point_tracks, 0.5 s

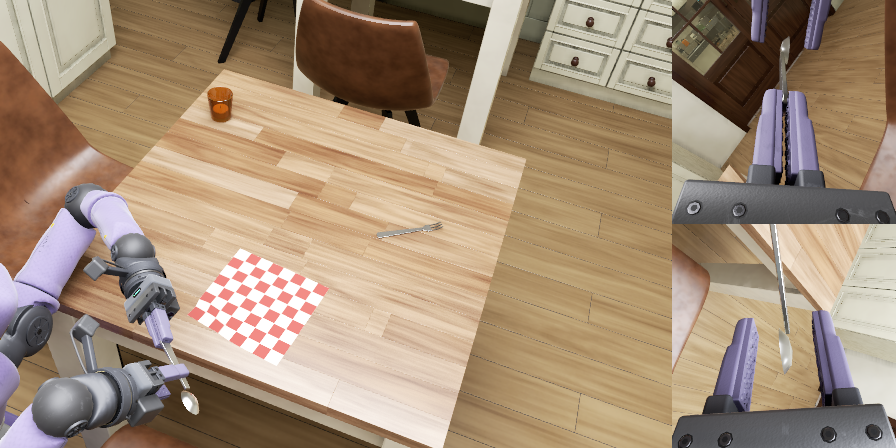R -223 212 937, 45 5 89, 64 -71 -29, 34. L -248 161 1000, 42 65 -64, -66 70 28, 2. Camera 1056, 8 -69 -72
0: (101.0, 397.1, 0.830)
1: (157.0, 394.1, 0.945)
2: (180.0, 368.3, 0.929)
10: (141.1, 277.4, 1.077)
11: (156.8, 341.3, 1.003)
12: (166.1, 331.1, 0.997)

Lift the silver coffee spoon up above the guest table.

0: (94.4, 398.8, 0.821)
1: (151.8, 395.8, 0.935)
2: (174.7, 369.4, 0.920)
10: (141.9, 275.2, 1.079)
11: (159.3, 338.2, 1.006)
12: (167.6, 328.9, 1.001)
